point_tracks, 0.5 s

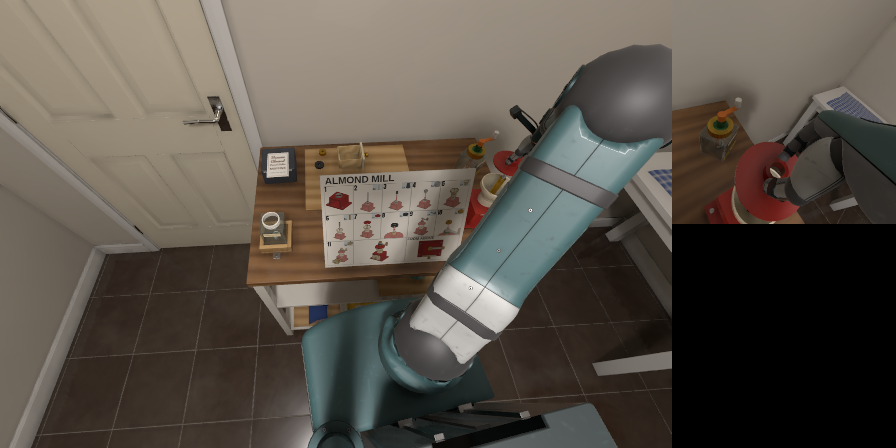R 491 -180 798, -21 35 91, 86 -38 34, 13, tips 15 28 125, 15 67 125, 7 44 65. Base. Head -12 58. Camera 1702, 0 -52 -85
0: (553.1, 129.2, 0.689)
1: (510.1, 159.2, 0.793)
2: (518.0, 155.5, 0.804)
3: (0.015, 0.028, 0.125)
4: (0.015, 0.067, 0.125)
5: (0.007, 0.044, 0.065)
base: (0.000, 0.000, 0.000)
head: (-0.202, 1.019)

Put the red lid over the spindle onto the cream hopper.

0: (553.7, 134.1, 0.695)
1: (512.6, 162.4, 0.801)
2: (517.3, 160.2, 0.808)
3: (0.016, 0.037, 0.123)
4: (0.016, 0.059, 0.124)
head: (-0.200, 1.020)
